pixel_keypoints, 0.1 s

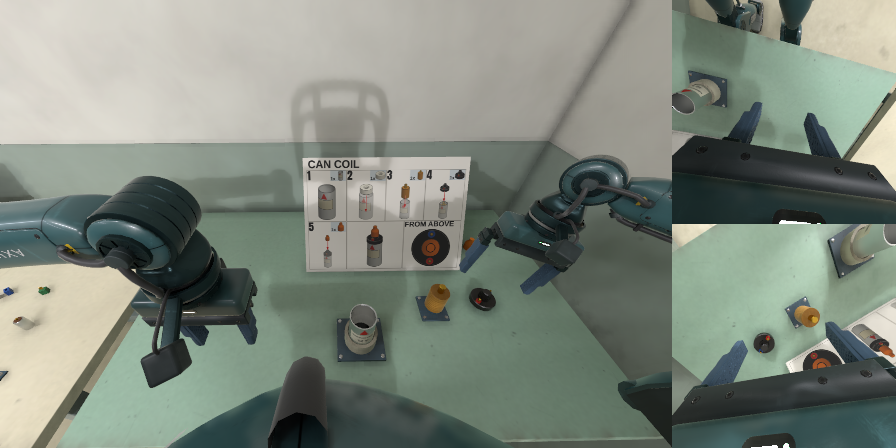R 302 97 459, -22 76 61, -94 -33 6, 110. L -154 155 341, 0 75 66, -100 2 -2, 60. Base. Camera 1345, 0 -75 -67

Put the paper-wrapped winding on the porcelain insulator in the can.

R680501524673584526608560514 L356590500
